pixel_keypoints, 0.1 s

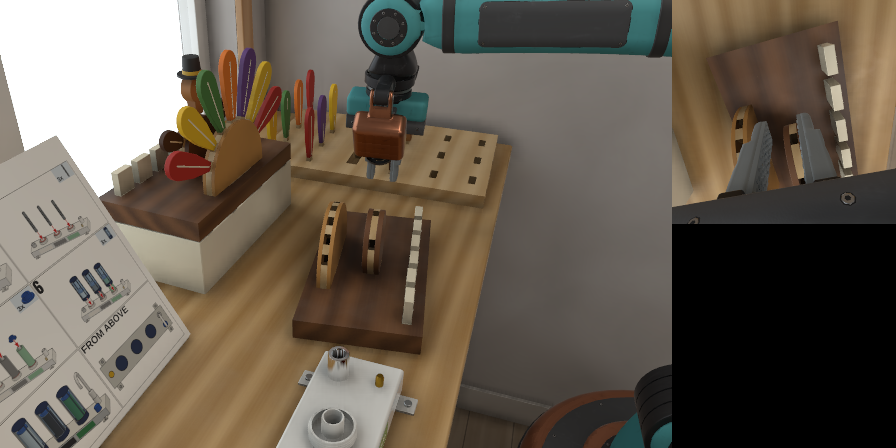R 70 -81 928, -3 84 53, 98 13 -15, 24. Base. Camera 554, 3 -86 -51

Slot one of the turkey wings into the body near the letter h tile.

R557291590536398571563404570 B500500500
